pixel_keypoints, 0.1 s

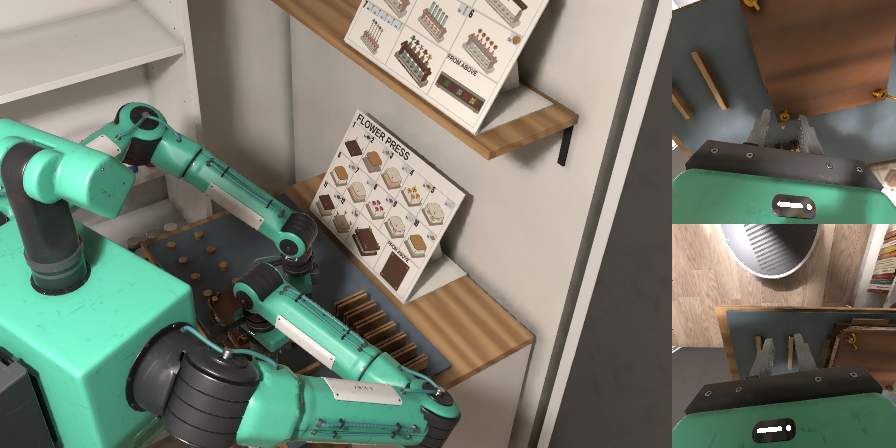R -140 274 1603, -1 76 64, -70 -47 54, 30. L -81 182 1780, -1 77 64, -14 -64 76, 39. Base. Camera 1366, 0 -77 -64

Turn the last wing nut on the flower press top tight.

R425643500437717500420695500 L461562500458608500466636501 B500500500
